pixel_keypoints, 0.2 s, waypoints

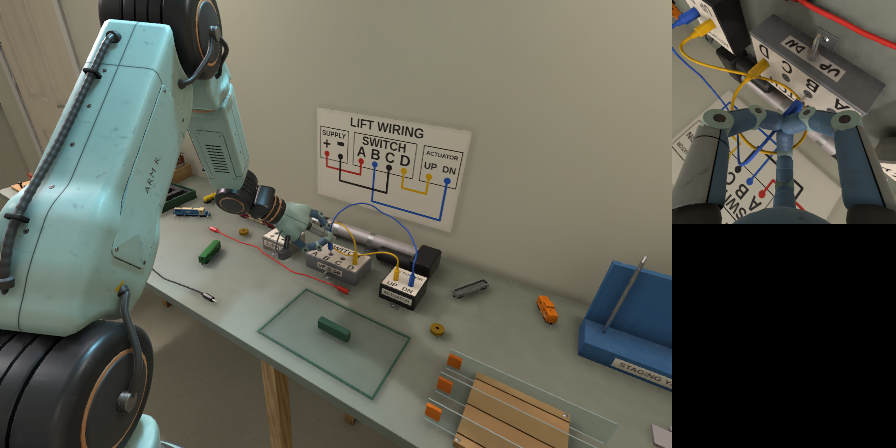R -15 38 840, 74 42 52, -53 -10 84, 0, tips 0 -9 133, 4 3 130, -8 6 134. Base. Camera 1391, 2 -87 -49

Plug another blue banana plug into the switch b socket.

R454487502495523505492522498t500511492i490494492m514491488 B500500500
